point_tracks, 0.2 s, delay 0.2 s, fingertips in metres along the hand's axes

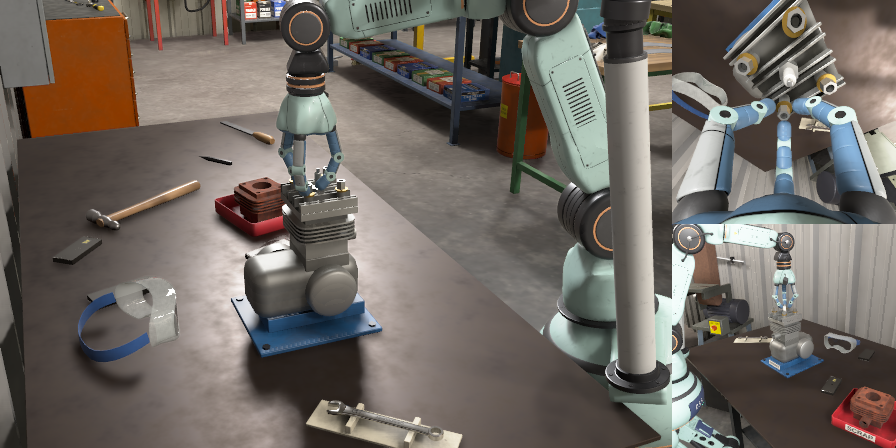R -45 -67 1226, 1 91 41, 72 28 -63, 24, tips 0 -20 146, 18 10 147, -17 10 147. Base. Camera 711, 0 -91 -41
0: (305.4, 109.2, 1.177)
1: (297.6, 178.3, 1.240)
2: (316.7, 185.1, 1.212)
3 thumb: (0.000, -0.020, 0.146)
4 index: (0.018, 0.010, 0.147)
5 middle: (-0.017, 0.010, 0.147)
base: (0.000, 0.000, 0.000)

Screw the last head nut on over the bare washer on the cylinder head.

0: (306.0, 109.9, 1.177)
1: (300.5, 180.1, 1.235)
2: (314.9, 184.4, 1.218)
3 thumb: (0.000, -0.014, 0.146)
4 index: (0.012, 0.008, 0.147)
5 middle: (-0.012, 0.007, 0.147)
